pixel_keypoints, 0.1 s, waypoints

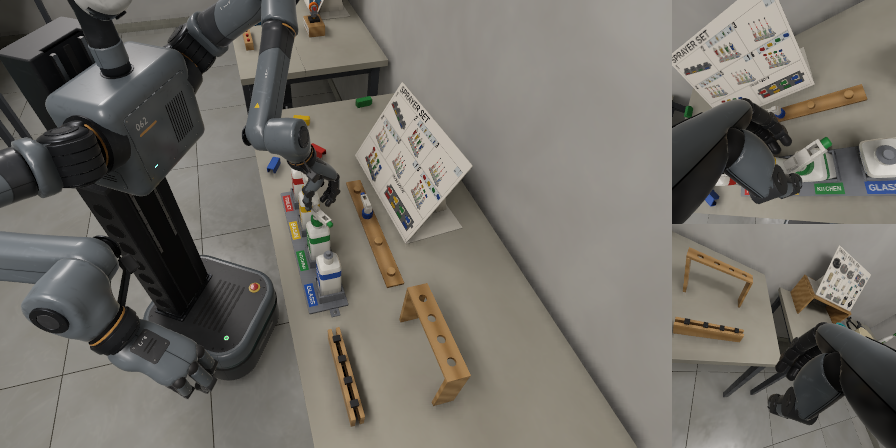R -228 232 637, 0 65 76, 94 25 -22, 28, tips 16 24 123, 26 69 124, 6 69 124, -13 40 66. L -44 -53 995, -19 75 63, -75 30 -59, 37, tips 17 -20 123, 26 -73 124, 6 -73 124, -13 -40 67. Base. Camera 1720, 0 -65 -76

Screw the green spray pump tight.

R330671499340711500369728499t500500500i500500500m500500500r500500500 L490409508473474510489467505t500497500i500502500m500503500r500500498 B500500500
